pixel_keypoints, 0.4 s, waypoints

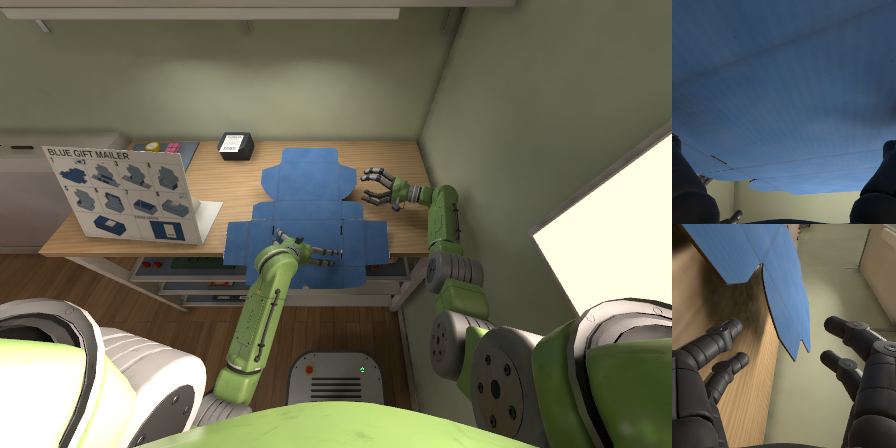R 107 -136 798, -93 -22 31, -11 -63 -77, 73, tips 18 -45 146, 18 45 146, -18 45 146, -18 -44 146. L -101 74 755, 13 -8 99, -93 -35 10, 126, tips 19 101 127, 18 -103 128, -18 -102 128, -18 102 129. Base. Head 0 55. Camera 1533, 0 -57 -82

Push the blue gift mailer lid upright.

R563451503529457507529424497t500499499i500500500m500500500r500500500 L458548505450519499489544507t500500501i500504503m500500500r500500501 B500500500
